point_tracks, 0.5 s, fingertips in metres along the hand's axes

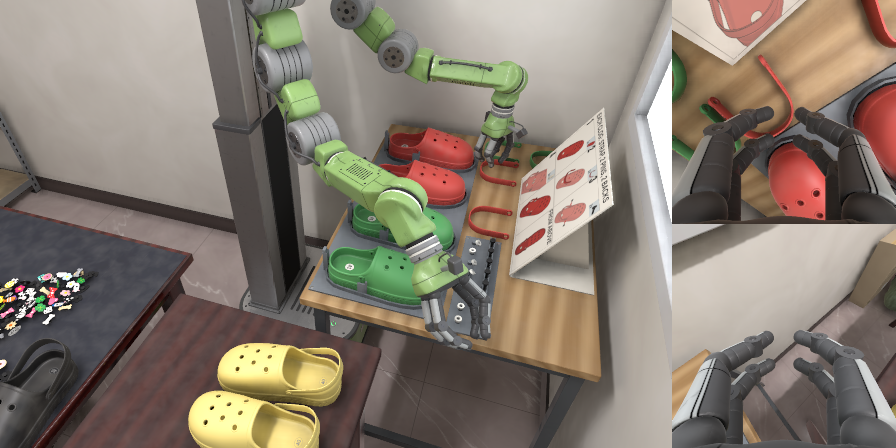R 225 190 830, 45 89 -11, -87 40 -30, 21, tips 18 -19 147, 18 19 147, -18 19 147, -18 -19 147. L 464 -195 1466, 3 75 66, -84 38 -40, 22, tips 18 19 146, 18 -19 146, -18 -19 147, -18 19 147. Base. Camera 898, -3 -75 -66
0: (435.2, 271.4, 0.843)
1: (478.1, 329.6, 0.837)
2: (458.8, 341.1, 0.824)
3 thumb: (0.018, -0.019, 0.147)
4 index: (0.018, 0.019, 0.147)
5 middle: (-0.018, 0.019, 0.147)
6 ring: (-0.018, -0.019, 0.147)
10: (498.5, 121.8, 1.387)
11: (485.7, 159.9, 1.457)
12: (495.7, 155.3, 1.474)
13 thumb: (0.018, 0.019, 0.146)
14 index: (0.018, -0.019, 0.146)
15 middle: (-0.018, -0.019, 0.147)
16 ring: (-0.018, 0.019, 0.147)
base: (0.000, 0.000, 0.000)

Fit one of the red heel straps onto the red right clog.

0: (435.0, 271.2, 0.843)
1: (477.9, 329.4, 0.837)
2: (458.6, 341.0, 0.824)
3 thumb: (0.018, -0.018, 0.146)
10: (497.5, 124.6, 1.392)
11: (485.1, 162.5, 1.463)
12: (495.2, 157.9, 1.479)
